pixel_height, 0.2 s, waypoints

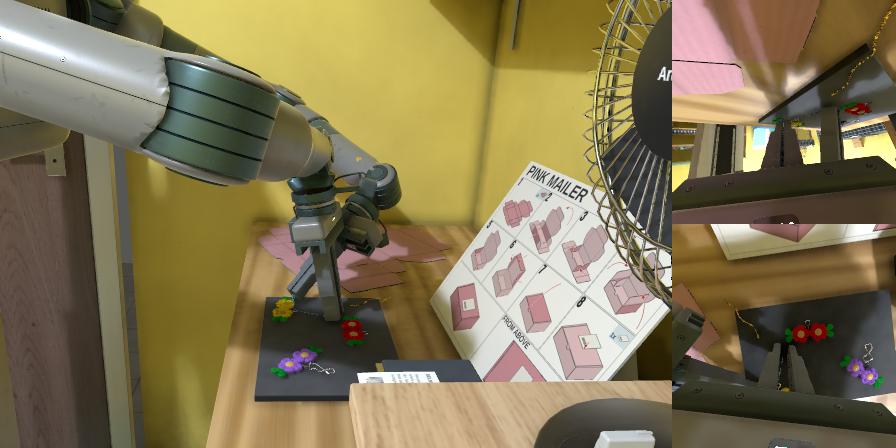R 15 392 796, 20 98 -4, -21 1 -98, 14. L -47 383 849, -56 59 -58, 72 0 -69, 2. Base. Camera 416, 1 30 96, 100 -5 0

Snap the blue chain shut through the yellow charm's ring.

R327307026506500531500 L297288033499500500498 B500500500
